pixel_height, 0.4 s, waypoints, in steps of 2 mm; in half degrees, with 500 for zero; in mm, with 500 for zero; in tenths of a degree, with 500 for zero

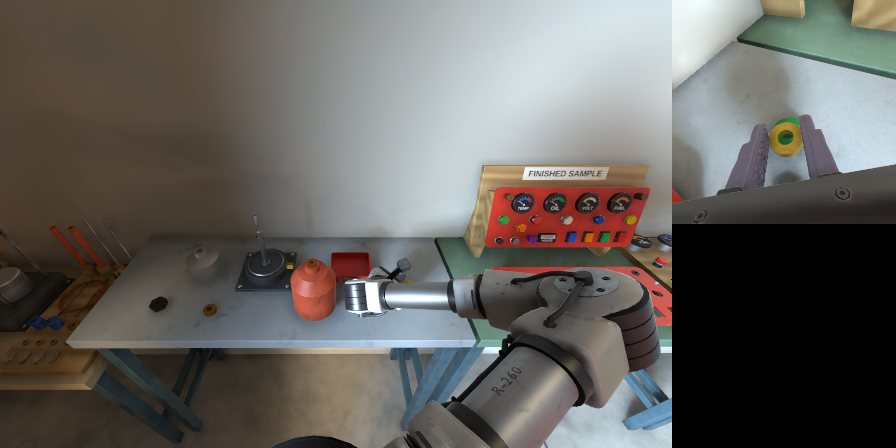R 198 586 471, 66 50 56, 65 -1 -76, 30. Base. Camera 1474, 0 63 78, 100 0 0

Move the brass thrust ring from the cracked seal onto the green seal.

R410282437500500500489 B500500500
